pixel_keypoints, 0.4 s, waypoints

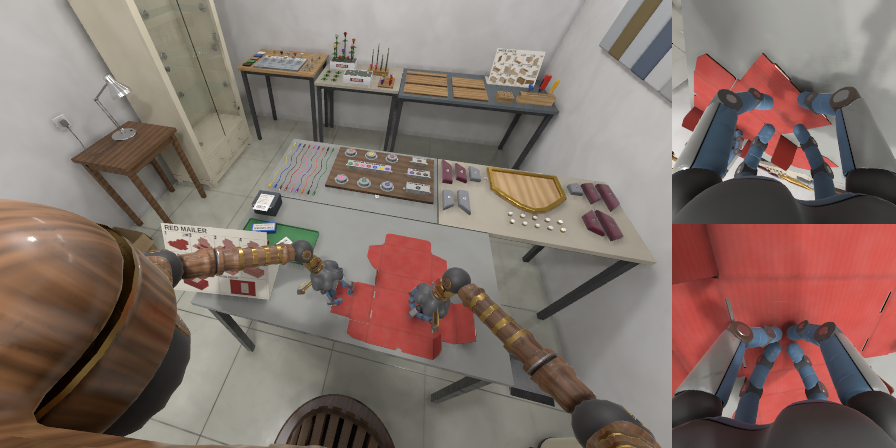R 321 345 1026, -19 60 78, -51 -74 44, 18, tips 0 -18 178, 20 0 179, 0 20 178, -18 -2 178. L 21 277 1061, 50 65 58, -83 18 52, 54, tips 0 40 180, 34 0 179, 0 -34 179, -35 0 179. Base. Camera 1030, 0 -64 -76

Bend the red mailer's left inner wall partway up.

R593614508582639505574621511t500485507i500500500m500500500r487499505 L488573492500597484512595487t500493498i500500500m500500500r500500500 B500500500
